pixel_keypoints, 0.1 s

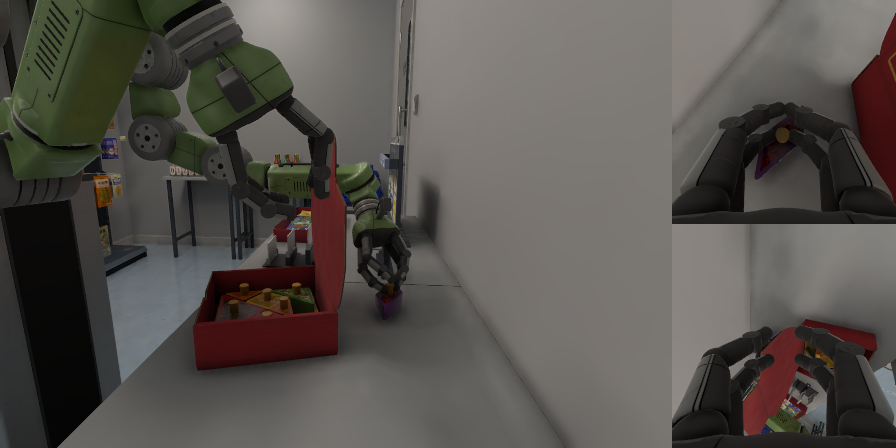R -39 -34 387, 44 76 48, -85 52 -5, 24, tips 18 -20 146, 18 20 147, -18 20 147, -18 -20 146. L 104 107 688, 21 81 -56, -96 6 -28, 0, tips 18 7 146, 18 -6 146, -18 -15 147, -18 12 147. Base. Camera 1083, 1 -97 -23

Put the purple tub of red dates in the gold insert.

R399293500481433500443468500t500500500i500500499m500500501r500500500 L548495503559571502571570504t500497499i500503498m500506498r500493498 B500500500
